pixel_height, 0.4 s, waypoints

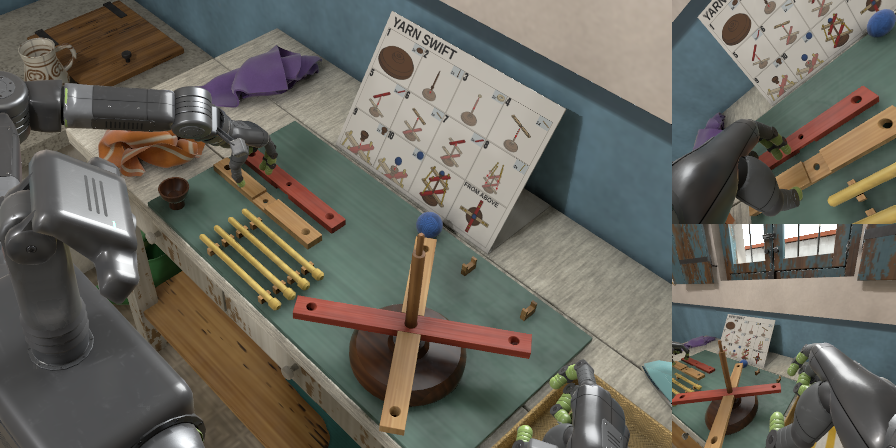R 228 794 475, -38 71 60, 59 -31 75, 33, tips 15 13 110, 15 80 110, 7 43 74, -10 40 66, -21 39 60. L -155 1041 1128, 0 100 0, -73 0 -69, 45, tips 15 -17 125, 24 -76 126, 6 -76 125, -10 -41 66, -21 -39 59. Base. Camera 1119, 0 72 69, 100 0 0

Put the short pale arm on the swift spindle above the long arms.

R535405325500500500501t499499500i501500500m500501499r500500499l500500500 L250170074501502500499t500501500i500500500m500500500r500500500l500500500 B500500500
